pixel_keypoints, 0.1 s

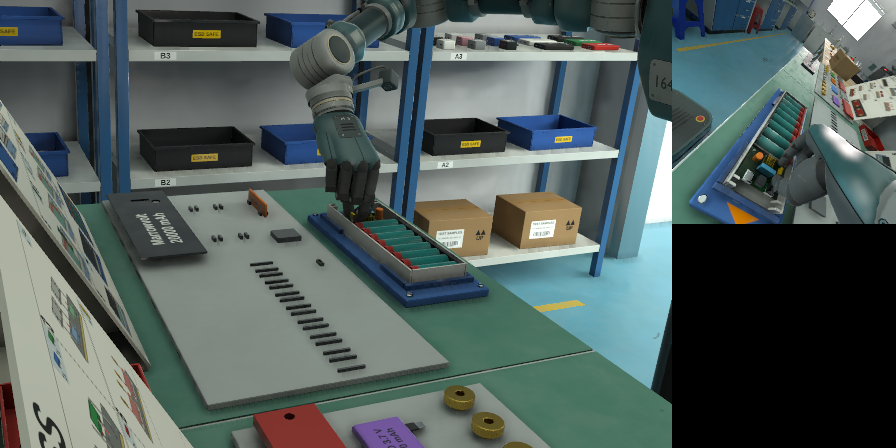R 25 -17 1143, -6 94 35, 42 34 -84, 6, tips 15 32 124, 15 61 126, 7 45 63, -10 42 56, -22 41 51. Base. Camera 419, 7 -93 -35

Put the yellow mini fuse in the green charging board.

R523352499512471501522481497t500498500i500501500m500500500r500500500l501499501 B500500500
